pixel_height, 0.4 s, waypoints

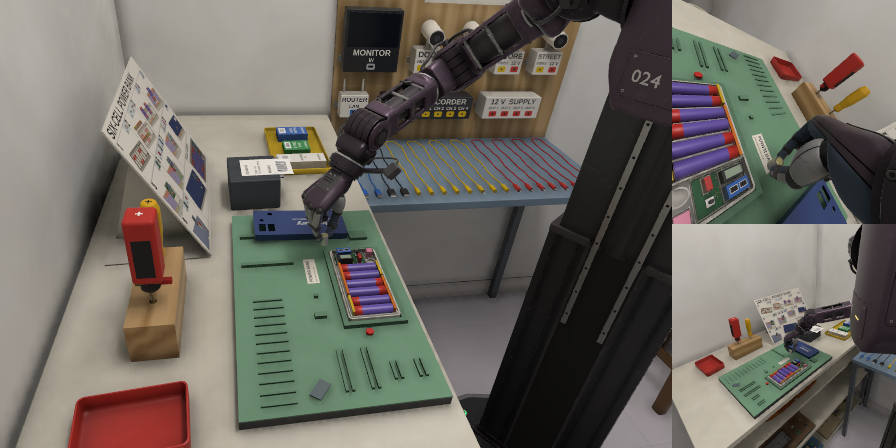R 14 521 755, -1 100 0, -73 0 -68, 2, tips 13 29 104, 13 51 105, 6 38 53, -8 35 48, -18 35 43. Base. Camera 603, 4 55 83, 100 -7 0

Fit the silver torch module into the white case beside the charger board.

R367237076500500500498t501509497i501492497m500500500r499501499l500499501 B500500500
